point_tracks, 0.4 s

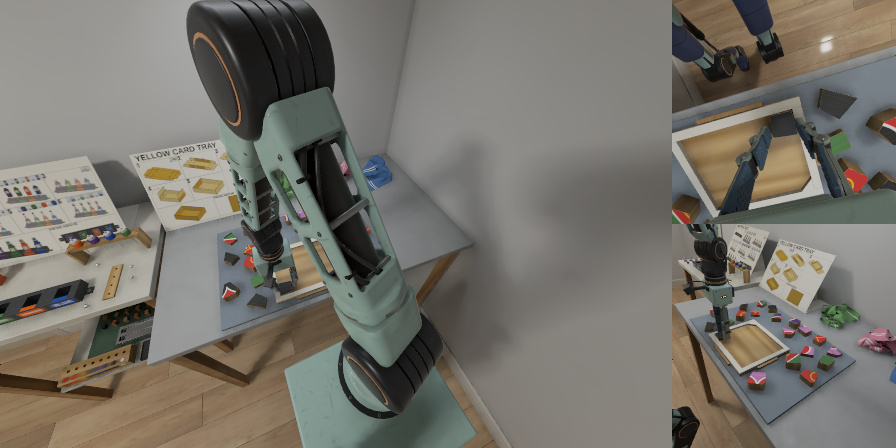R -164 188 711, 1 66 75, -94 26 -22, 48. Base. Camera 704, 0 -66 -75
0: (275.5, 262.2, 0.621)
1: (293.8, 278.7, 0.719)
2: (272.5, 285.6, 0.704)
base: (0.000, 0.000, 0.000)

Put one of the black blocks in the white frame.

0: (274.5, 260.6, 0.614)
1: (293.1, 277.6, 0.711)
2: (271.6, 284.3, 0.697)
